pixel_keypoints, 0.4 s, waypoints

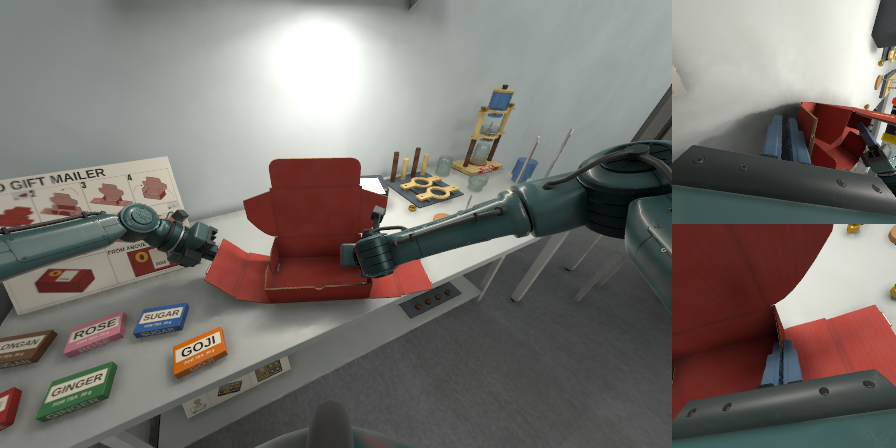R 65 78 609, -1 13 99, 100 -1 1, 2. L -264 89 614, 60 44 67, 78 -50 -37, 8. Base. Camera 477, 0 -80 -60

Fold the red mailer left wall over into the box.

R532546503521547502527546502 L344505461404524448389543475 B500500500
